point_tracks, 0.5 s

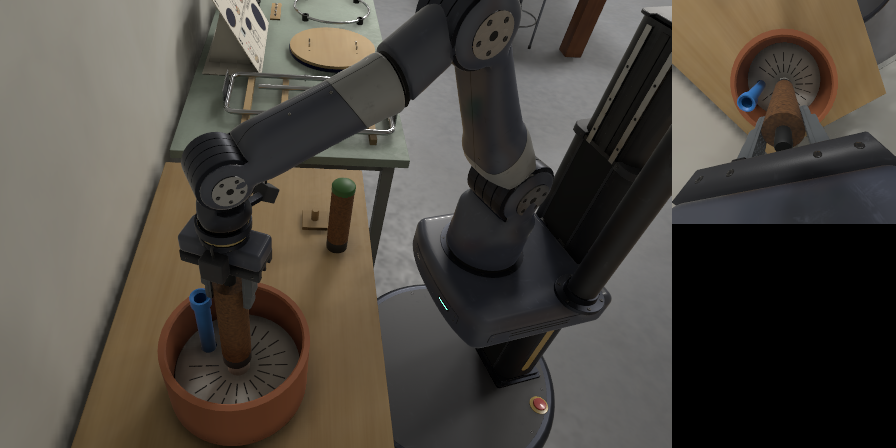R -152 99 717, -9 71 70, 96 26 -14, 47. Base. Camera 839, 8 -71 -70
0: (223.9, 234.2, 0.633)
1: (207.8, 285.8, 0.722)
2: (251.0, 298.8, 0.712)
base: (0.000, 0.000, 0.000)

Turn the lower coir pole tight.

0: (225.9, 232.2, 0.636)
1: (230.3, 275.2, 0.739)
2: (230.7, 306.9, 0.699)
